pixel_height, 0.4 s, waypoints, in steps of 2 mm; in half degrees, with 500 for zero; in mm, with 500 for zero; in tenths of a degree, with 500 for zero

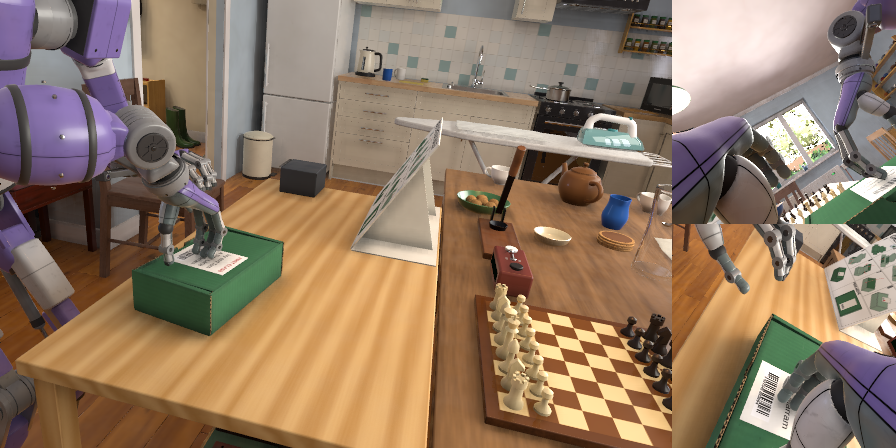R -211 359 722, -5 100 -8, 51 10 85, 48, tips 15 15 125, 21 78 125, 3 79 125, -12 78 122. L -241 321 893, 70 57 -43, -49 82 29, 47, tips 15 -16 124, 21 -78 125, 4 -78 125, -13 -78 121. Base. Camera 1230, 4 36 93, 99 -11 0

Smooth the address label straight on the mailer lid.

R183256431500501500499t501501499i500500500m500500500r500500500 L194195454500499500499t500499500i500500500m500500500r500500500 B500500500
